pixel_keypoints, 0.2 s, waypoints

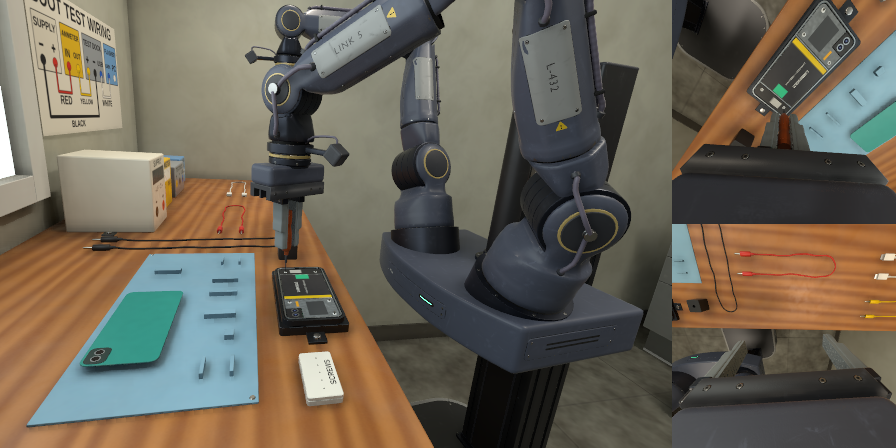R -124 -250 909, -7 96 27, -32 -28 90, 110. L -79 24 586, -7 96 27, -65 16 -74, 14. Camera 1085, 7 -96 -27

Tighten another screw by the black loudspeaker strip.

R452272499455350500445348500 L453410500444520524456522477
